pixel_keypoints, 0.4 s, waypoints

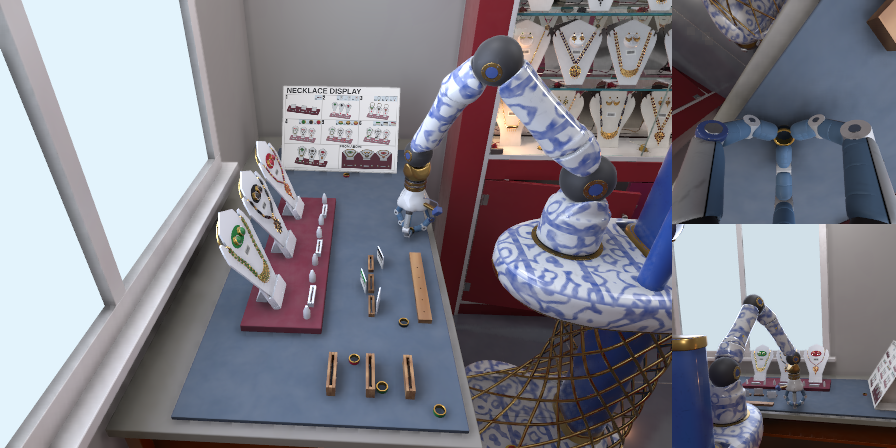R 219 23 1295, 1 84 55, -99 6 -9, 17, tips 0 -17 132, 15 8 132, -14 8 132. Base. Camera 1602, -1 -84 -55

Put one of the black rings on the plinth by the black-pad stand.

R576455498577509498570509499t500505497i492496495m508496495
